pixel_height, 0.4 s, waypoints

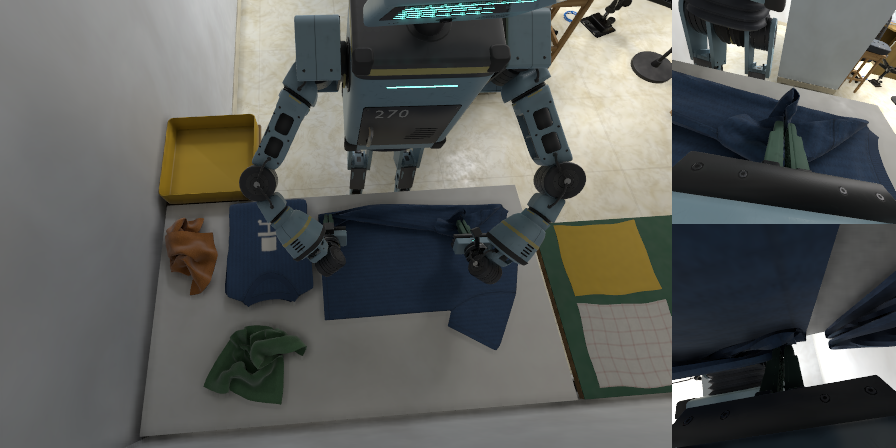R -18 1060 420, -4 50 87, -100 0 -5, 4. L 438 1049 395, -4 49 87, 100 0 4, 4. Base. Camera 1114, 1 94 35, 100 -1 0

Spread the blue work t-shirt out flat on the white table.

R327214061499500500501 L461218080500500500501 B500500500
